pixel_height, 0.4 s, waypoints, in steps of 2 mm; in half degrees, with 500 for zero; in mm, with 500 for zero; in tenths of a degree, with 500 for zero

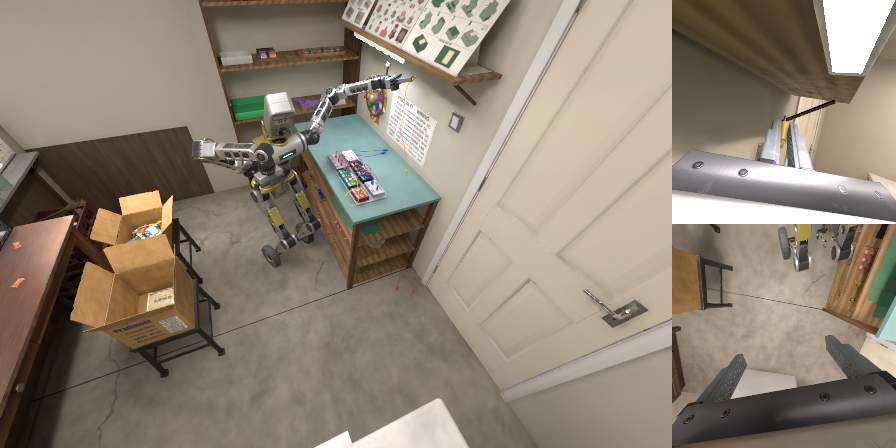R -269 772 895, 0 100 0, 71 0 71, 110. L 406 483 1503, 76 -33 -57, -60 0 -80, 10. Base. Camera 1882, 2 73 68, 100 -2 0

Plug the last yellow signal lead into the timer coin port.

R272192555 L409078699500500500490
